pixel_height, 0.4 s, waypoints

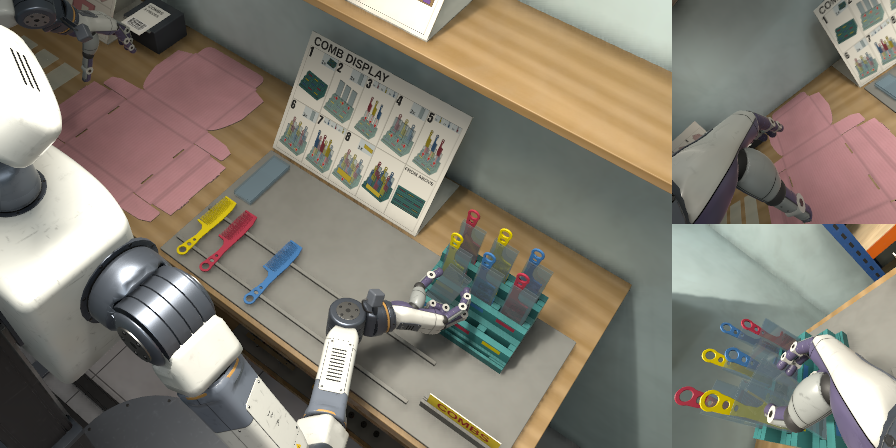R 269 1129 676, 61 1 79, 78 17 -61, 46, tips 16 14 124, 24 76 125, 6 76 125, -10 43 56, -22 42 50. L -426 978 1102, 0 100 0, -61 0 -79, 96, tips 15 12 123, 21 -106 124, 4 -106 125, -13 -107 122, -28 -104 102. Camera 1272, 4 81 58, 100 -4 0

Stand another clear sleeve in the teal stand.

R446284135494500493486t498514498i499493499m501494498r500499500l500500500 L108060294
